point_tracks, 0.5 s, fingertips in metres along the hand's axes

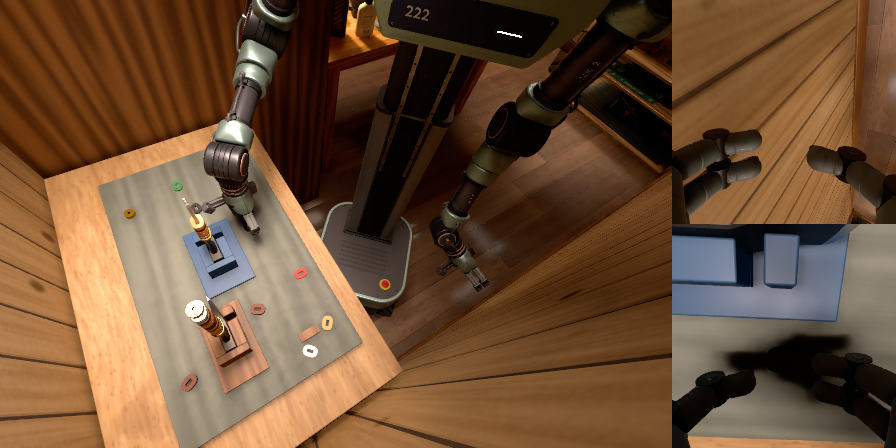R -238 -10 834, -9 49 87, -59 -73 35, 41, tips 0 -30 130, 12 28 130, -12 29 131. L 437 176 996, 58 66 48, -18 -47 86, 33, tips 0 26 130, 12 -24 131, -12 -24 131. Base. Camera 1547, 9 -48 -87
0: (236.4, 193.3, 0.729)
1: (250.3, 227.8, 0.823)
2: (238.8, 211.0, 0.844)
3 thumb: (0.000, -0.030, 0.130)
4 index: (0.012, 0.028, 0.130)
5 middle: (-0.012, 0.029, 0.131)
10: (459.2, 255.7, 0.938)
11: (469.5, 273.8, 1.019)
12: (479.0, 284.2, 0.973)
13 thumb: (0.000, 0.026, 0.130)
14 index: (0.012, -0.024, 0.131)
15 middle: (-0.012, -0.024, 0.131)
base: (0.000, 0.000, 0.000)

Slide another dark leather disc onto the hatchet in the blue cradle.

0: (237.6, 196.6, 0.742)
1: (251.1, 230.2, 0.835)
2: (239.8, 213.5, 0.856)
10: (459.2, 255.5, 0.938)
11: (469.5, 273.7, 1.019)
12: (479.0, 284.1, 0.973)
13 thumb: (0.000, 0.025, 0.129)
